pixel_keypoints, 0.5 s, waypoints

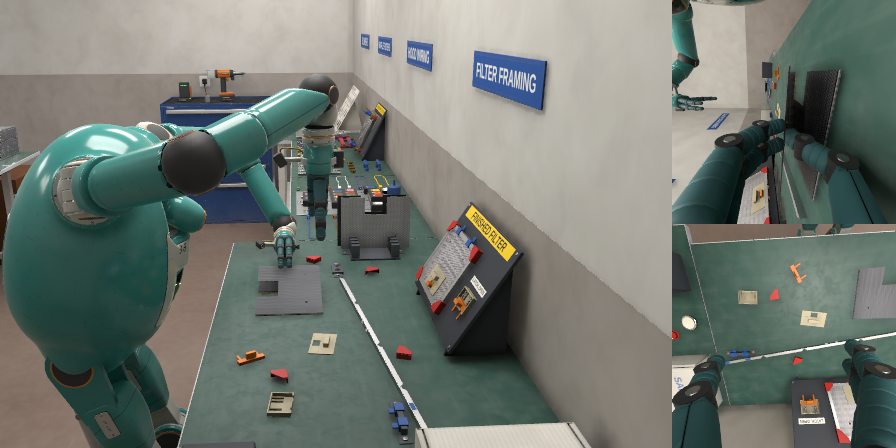R -32 -8 1195, 0 95 30, -6 -30 95, 126, tips 0 -75 146, 12 74 147, -12 74 147. L -138 115 1716, 8 47 -88, -2 88 47, 0, tips 0 7 145, 12 -6 146, -12 -6 146. Base. Camera 676, 0 -95 -30

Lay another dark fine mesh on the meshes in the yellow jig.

R482399500 L448523492449574506448568504t500485492i500513494m500511495 B500500500
